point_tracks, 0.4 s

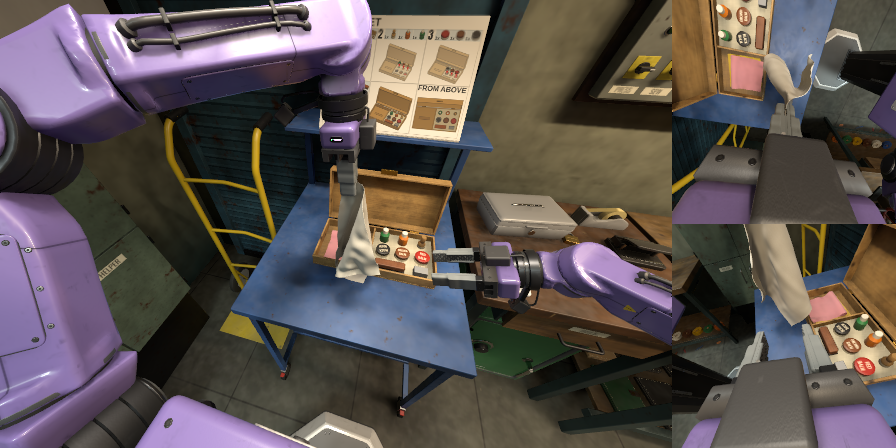R 212 89 460, -86 7 50, 34 -65 68, 50. L 23 -67 409, 10 74 67, -26 67 -70, 2. Base. Camera 1412, 0 -72 -69
0: (511.5, 268.1, 0.401)
1: (437.7, 280.4, 0.437)
2: (438.5, 253.6, 0.484)
10: (342.9, 117.0, 0.328)
11: (346.4, 189.7, 0.401)
12: (349.0, 183.1, 0.416)
base: (0.000, 0.000, 0.000)

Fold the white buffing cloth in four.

10: (342.8, 117.0, 0.328)
11: (346.4, 189.7, 0.401)
12: (349.0, 183.1, 0.416)
